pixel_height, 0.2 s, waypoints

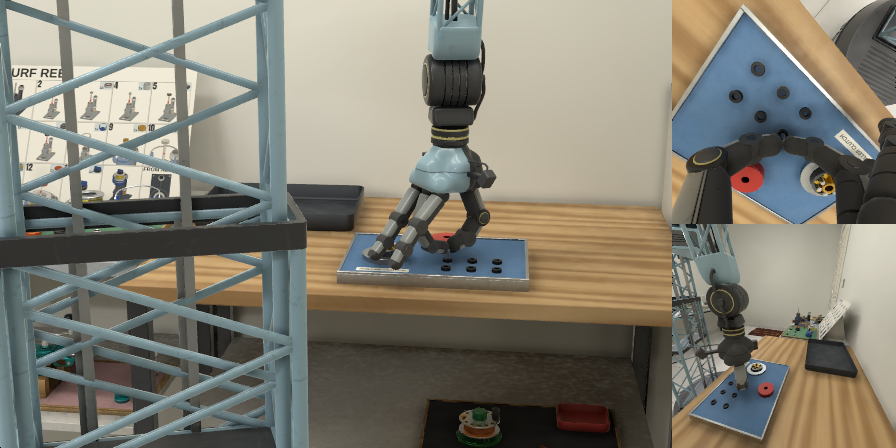R 177 542 1733, 0 100 0, -85 0 -52, 0, tips 0 -14 158, 30 120 160, 0 9 160, -30 118 163. Camera 580, 0 28 96, 100 1 0

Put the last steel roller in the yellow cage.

R445244046500501500501t500503498i500492506m500496498r500498501
